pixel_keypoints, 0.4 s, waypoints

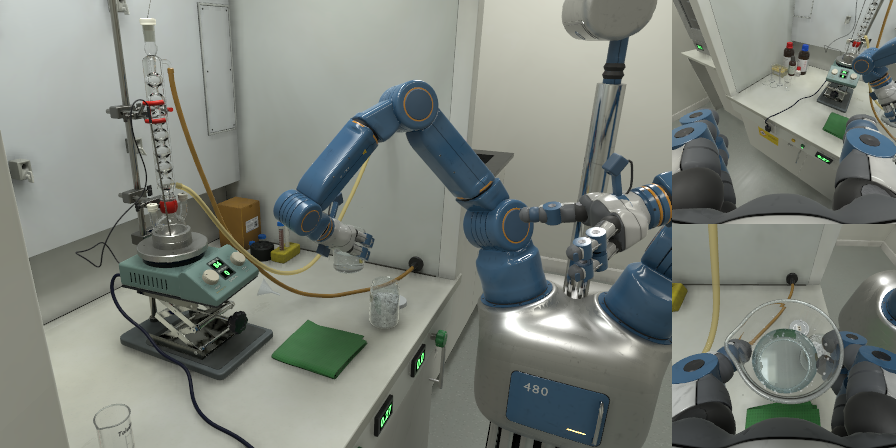R 23 45 1160, 44 31 85, 85 18 -50, 65, tips 0 -43 115, 15 45 117, -15 45 117. L 304 15 710, -95 30 3, -10 -43 90, 115, tips 0 72 116, 15 -71 117, -15 -71 117. Camera 637, 0 -94 -34

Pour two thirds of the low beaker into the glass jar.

R486530511496546507522556514t500520495i500482497m501482497 L796514517693520515739592518
